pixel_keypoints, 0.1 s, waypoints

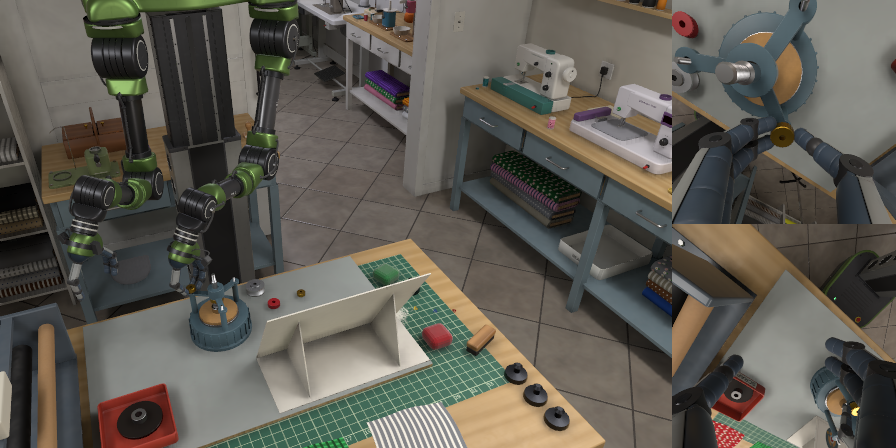R -608 147 1415, 0 83 56, 38 -52 77, 90, tips 0 -54 146, 12 53 146, -12 53 147. L -392 170 1503, 0 83 55, -54 46 -70, 19, tips 0 19 146, 12 -17 146, -12 -17 147. Base. Camera 1971, 0 -83 -55

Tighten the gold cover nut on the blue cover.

R249527500244606498277565502t500500500i500500500m500500500 L348539501350592509359591492t500489496i500509497m500509496 B500500500
